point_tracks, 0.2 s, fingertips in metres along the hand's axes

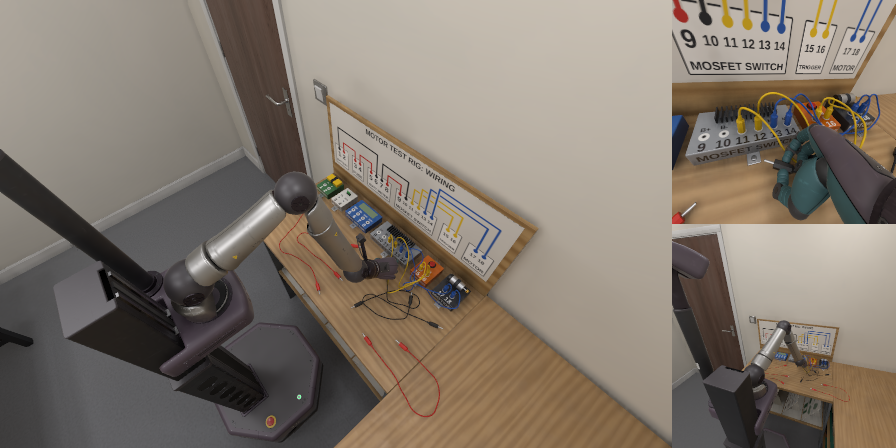R 180 149 1143, 4 15 99, 100 -8 -3, 2, tips 17 34 106, 19 57 108, 6 45 64, -10 42 57, -22 41 52. Base. Camera 1862, -7 -60 -80
0: (387.2, 262.1, 1.024)
1: (380.1, 263.1, 1.143)
2: (385.9, 262.6, 1.142)
3 thumb: (0.017, 0.034, 0.106)
4 index: (0.019, 0.057, 0.108)
5 middle: (0.006, 0.045, 0.064)
6 ring: (-0.010, 0.042, 0.057)
7 little: (-0.022, 0.041, 0.052)
base: (0.000, 0.000, 0.000)

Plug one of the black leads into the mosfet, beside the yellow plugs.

0: (382.5, 254.6, 0.999)
1: (375.0, 262.5, 1.112)
2: (380.3, 261.3, 1.113)
3 thumb: (0.018, 0.040, 0.104)
4 index: (0.020, 0.052, 0.105)
6 ring: (-0.010, 0.043, 0.057)
7 little: (-0.022, 0.041, 0.051)
